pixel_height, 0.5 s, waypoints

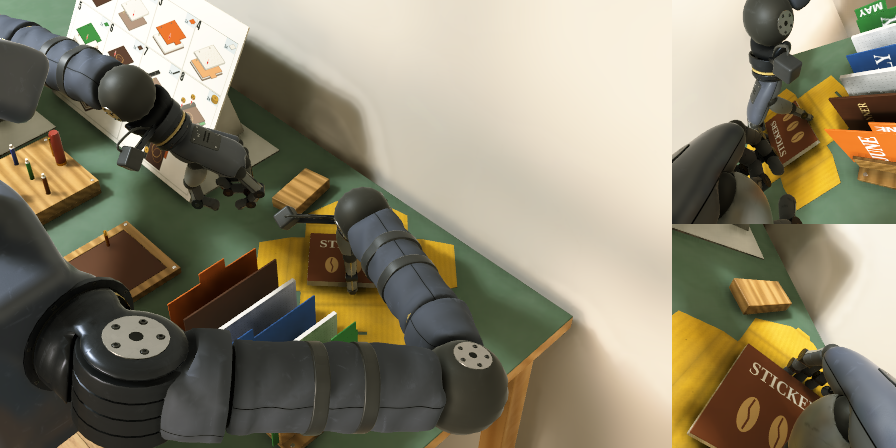R 13 1017 983, 0 100 4, 4 -4 100, 95, tips 15 -11 123, 21 98 124, 4 100 126, -13 100 122, -28 94 107. L -162 907 971, 6 100 0, -100 6 4, 11, tips 17 -29 106, 18 -65 107, 6 -43 74, -10 -40 66, -22 -39 60. Camera 1033, -1 69 72, 100 1 0

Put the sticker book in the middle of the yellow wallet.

R352256016500500500501t500492497i500511498m500509498r500509499l500509495 L228208126500500500501t500500500i500500500m500499500r500500500l501500500
